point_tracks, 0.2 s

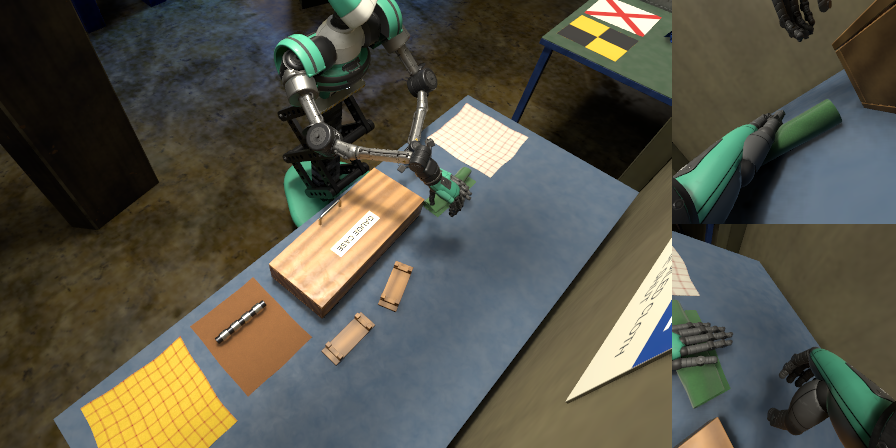R 343 -64 1394, -2 57 82, 97 22 -14, 46, tips 15 17 125, 21 77 125, 4 78 126, -12 78 122, -27 80 109. L 404 -88 1626, 30 85 43, -65 -15 75, 30, tips 56 -104 75, 27 -144 97, 4 -154 102, -18 -145 97, -40 -122 86. Base. Camera 2069, 2 -57 -82
0: (450.1, 179.0, 1.295)
1: (431.2, 201.1, 1.398)
2: (451.6, 205.5, 1.389)
3: (0.015, 0.017, 0.125)
4: (0.021, 0.077, 0.125)
5: (0.004, 0.078, 0.126)
6: (-0.012, 0.078, 0.122)
7: (-0.027, 0.080, 0.109)
10: (436.0, 170.9, 1.574)
11: (436.9, 198.9, 1.645)
12: (448.0, 200.4, 1.607)
13: (0.056, -0.104, 0.075)
14: (0.027, -0.144, 0.097)
15: (0.004, -0.154, 0.102)
16: (-0.018, -0.145, 0.097)
17: (-0.040, -0.122, 0.086)
base: (0.000, 0.000, 0.000)

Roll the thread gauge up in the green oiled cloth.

0: (450.2, 179.1, 1.295)
1: (431.2, 201.2, 1.398)
2: (451.7, 205.7, 1.389)
3: (0.015, 0.016, 0.125)
10: (437.2, 171.9, 1.575)
11: (437.9, 200.1, 1.645)
12: (449.0, 201.5, 1.607)
13: (0.055, -0.103, 0.075)
14: (0.026, -0.143, 0.097)
15: (0.004, -0.153, 0.103)
17: (-0.040, -0.122, 0.087)
